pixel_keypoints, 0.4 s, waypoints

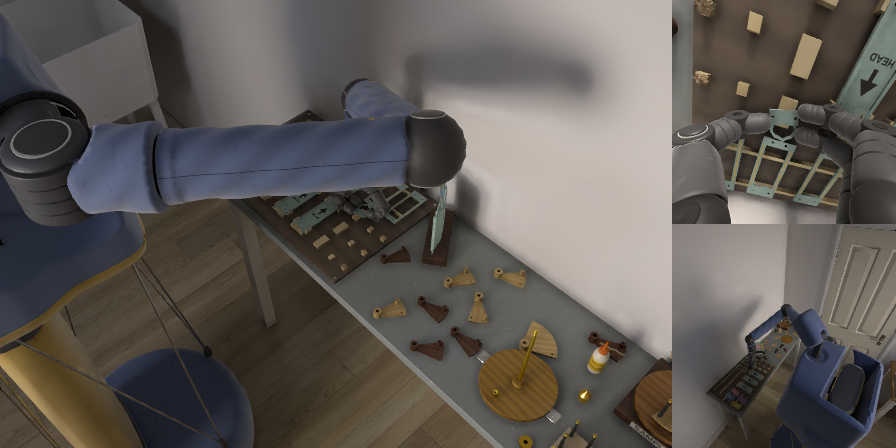R 66 -31 1639, 6 66 75, -82 -39 42, 28, tips 0 -26 159, 15 24 161, -15 24 161. Base. Camera 2033, -5 -66 -75

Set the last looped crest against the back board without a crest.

R523429499529483501519475497t500502497i500497499m500497499 B500500500
